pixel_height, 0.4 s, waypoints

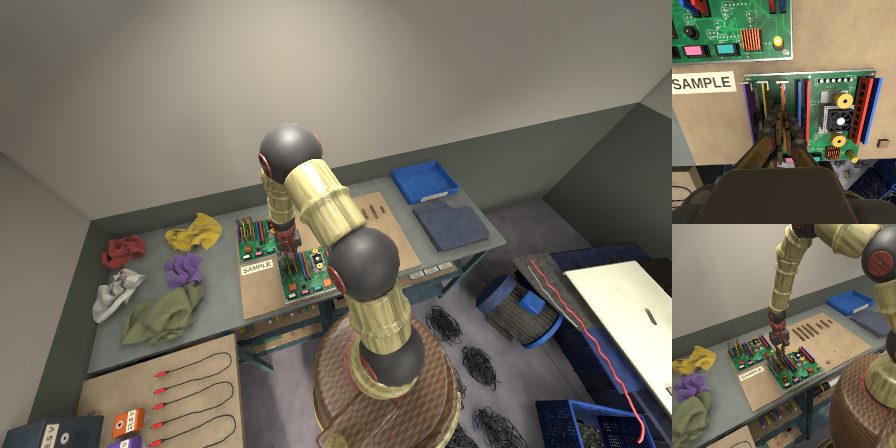R -177 947 503, 0 100 0, 95 0 31, 2. Base. Camera 1044, 0 81 59, 100 0 0

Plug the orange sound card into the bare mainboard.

R293260082500500500498
